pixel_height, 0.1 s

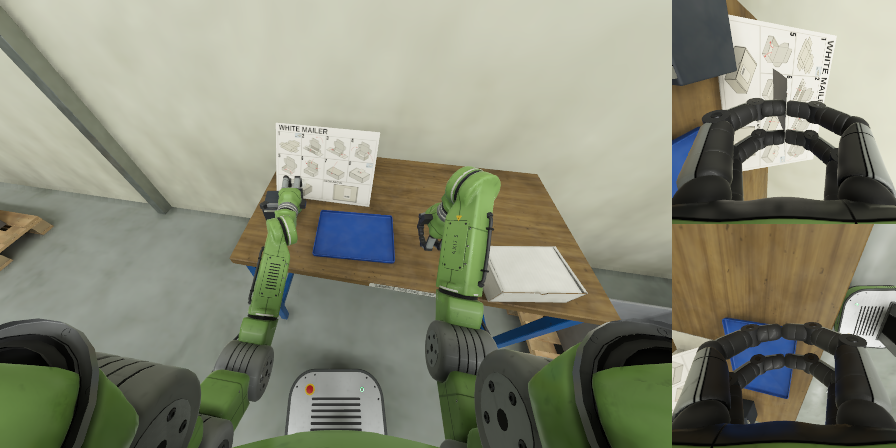R 273 557 384, 1 98 21, -1 21 -98, 0, tips 18 -8 130, 18 5 130, -18 7 130, -18 -6 130. L -141 535 587, 0 24 97, 0 -97 24, 0, tips 18 7 130, 18 -4 130, -18 -5 130, -18 7 131. Base. Head 0 52. Camera 728, 0 79 61, 100 0 0

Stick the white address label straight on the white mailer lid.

R426236171500500500500t500502499i500497499m500498499r500502499 L295185193500500500501t500485489i500522481m500522482r500475480 B489458500 E500500
